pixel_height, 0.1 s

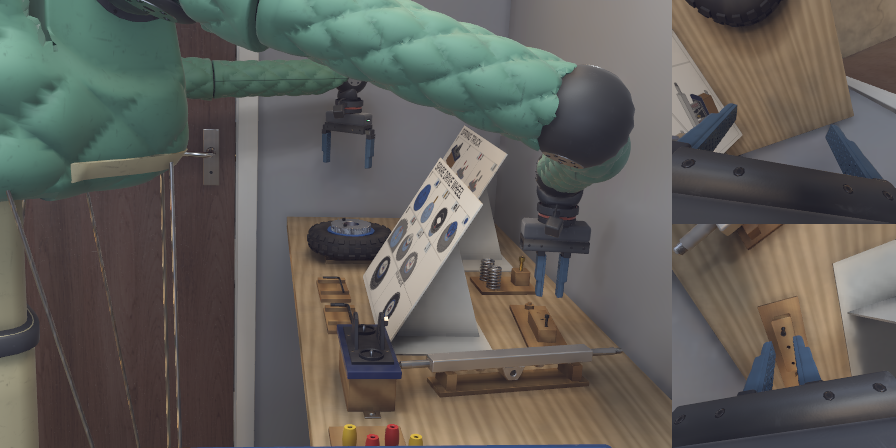R 388 490 1510, -1 100 0, -100 -1 6, 24. L 42 409 2247, 0 100 0, -85 0 52, 110. Base. Camera 591, 1 25 97, 100 -3 0

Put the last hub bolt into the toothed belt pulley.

R548293093500497499500 L346159182500500500500 B500500500
